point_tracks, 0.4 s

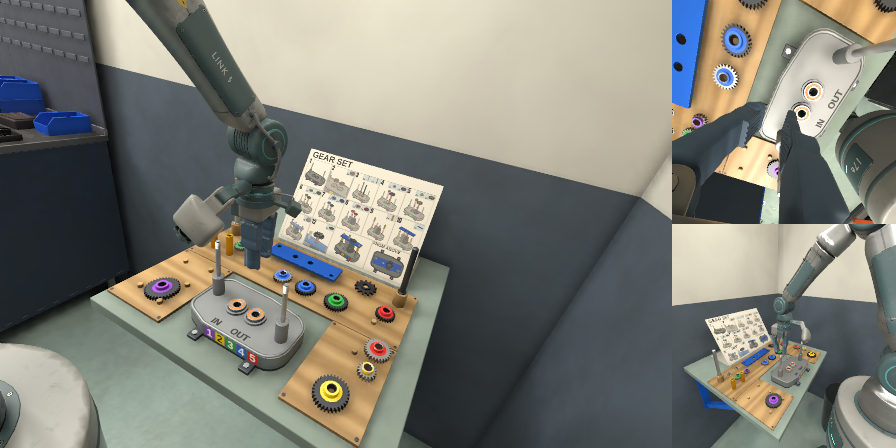R -168 76 631, -15 88 45, -32 39 -86, 25. Base. Camera 503, 16 -88 -45
0: (254.7, 206.8, 0.577)
1: (258.8, 254.8, 0.651)
2: (246.6, 265.6, 0.612)
base: (0.000, 0.000, 0.000)

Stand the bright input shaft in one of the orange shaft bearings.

0: (247.9, 169.9, 0.628)
1: (252.4, 218.0, 0.702)
2: (240.8, 226.0, 0.663)
